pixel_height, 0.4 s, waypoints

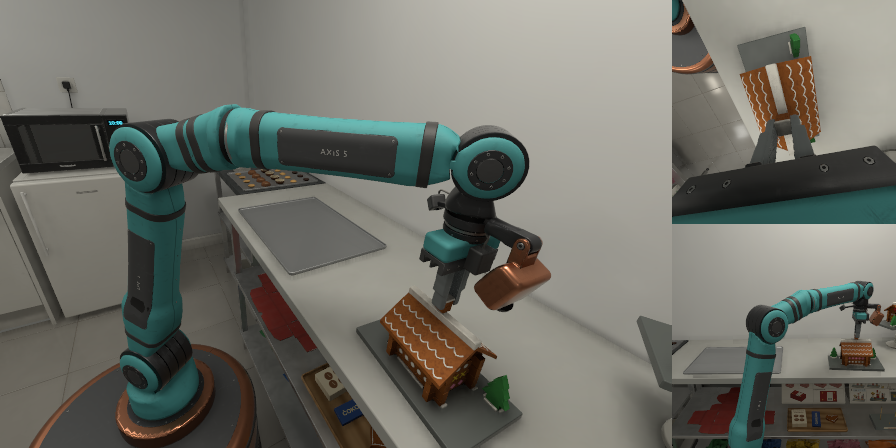R 194 306 393, -2 100 3, 89 0 46, 20. Camera 473, 2 42 91, 100 -5 0

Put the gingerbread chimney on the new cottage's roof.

R445299163499500499480
